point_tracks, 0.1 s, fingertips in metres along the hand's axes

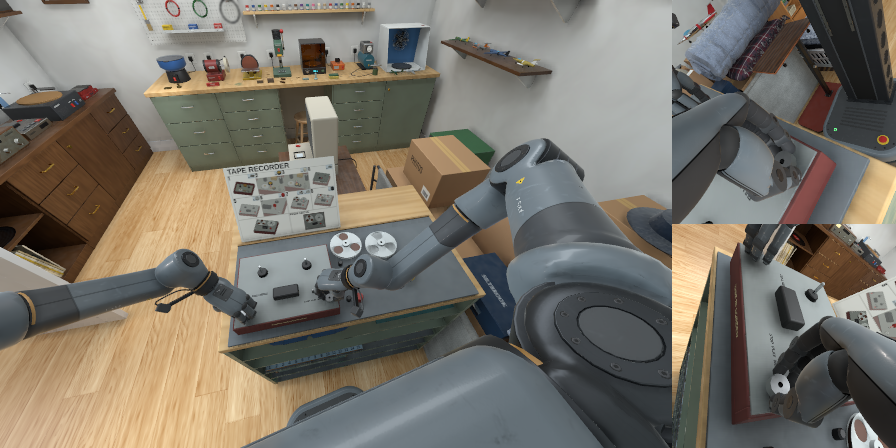R -20 224 692, 0 66 75, -93 -28 25, 16, tips 14 29 123, 25 63 124, 6 60 124, -14 43 56. L -282 269 655, 0 66 75, -95 -24 21, 17, tips 18 -31 123, 25 -62 125, 6 -66 125, -14 -59 121. Base. Head -19 49. Camera 753, 0 -66 -75
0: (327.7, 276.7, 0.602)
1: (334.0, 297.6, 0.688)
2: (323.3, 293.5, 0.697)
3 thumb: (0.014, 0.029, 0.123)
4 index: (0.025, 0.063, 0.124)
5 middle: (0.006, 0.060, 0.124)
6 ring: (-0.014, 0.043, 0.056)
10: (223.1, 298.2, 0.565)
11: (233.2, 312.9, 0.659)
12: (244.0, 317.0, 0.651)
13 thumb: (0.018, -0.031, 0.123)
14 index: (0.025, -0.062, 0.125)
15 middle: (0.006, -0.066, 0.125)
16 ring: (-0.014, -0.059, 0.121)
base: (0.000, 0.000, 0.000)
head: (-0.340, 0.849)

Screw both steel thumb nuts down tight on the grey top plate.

0: (327.3, 277.7, 0.601)
1: (330.9, 298.5, 0.686)
2: (325.6, 294.4, 0.695)
3 thumb: (0.024, 0.050, 0.116)
4 index: (0.024, 0.052, 0.121)
5 middle: (0.006, 0.054, 0.121)
6 ring: (-0.013, 0.043, 0.056)
10: (223.4, 298.0, 0.566)
11: (233.2, 312.5, 0.660)
12: (244.5, 316.9, 0.652)
13 thumb: (0.018, -0.030, 0.123)
14 index: (0.025, -0.064, 0.125)
15 middle: (0.006, -0.068, 0.125)
16 ring: (-0.014, -0.061, 0.121)
